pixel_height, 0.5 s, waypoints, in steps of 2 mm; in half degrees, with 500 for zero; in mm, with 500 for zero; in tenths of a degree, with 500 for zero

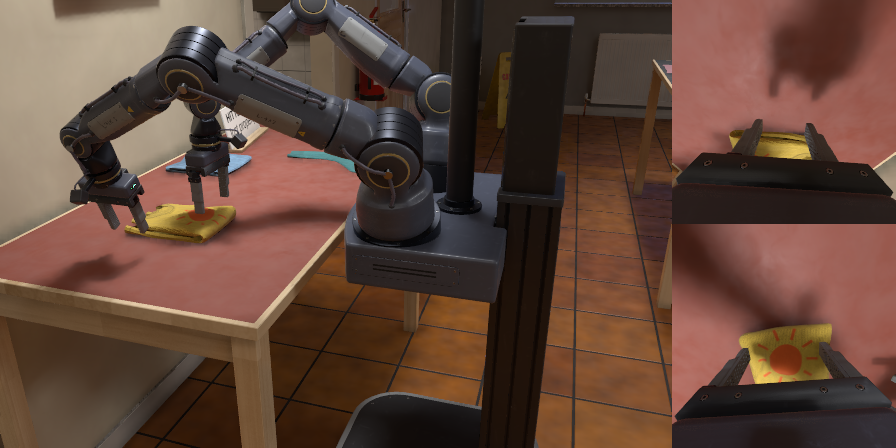R -290 491 1335, 0 100 0, -34 0 -94, 100. L -439 492 1201, 12 94 32, -94 0 34, 60. Base. Camera 1364, -1 38 92, 100 2 0

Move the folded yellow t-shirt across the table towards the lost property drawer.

R207219410 L174210461474442494500
